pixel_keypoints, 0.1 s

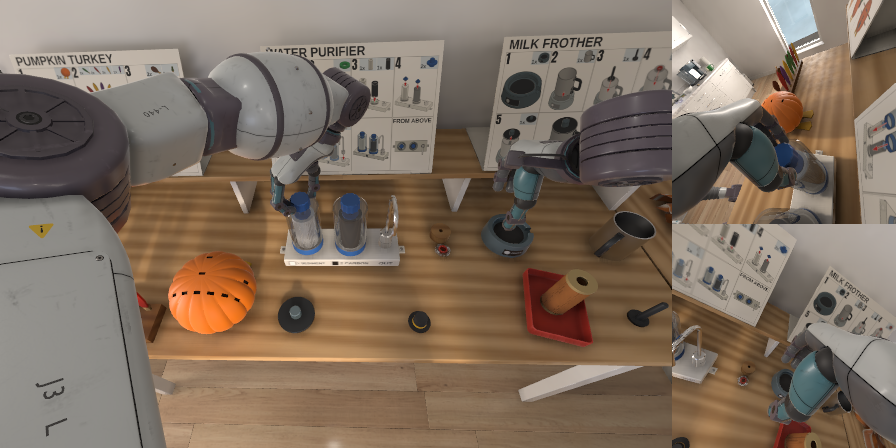R 322 -42 564, 4 62 79, 21 -77 60, 75, tips 21 11 153, 30 106 155, 5 106 154. L -86 -61 713, 5 60 80, 83 -47 31, 42, tips 22 -26 153, 30 -90 155, 5 -89 154. Camera 741, -4 -62 -79

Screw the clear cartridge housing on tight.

R700389499672497496666438502t500500500i500500500m500500500 L455402501472455493455466505t500496500i499501500m500505500
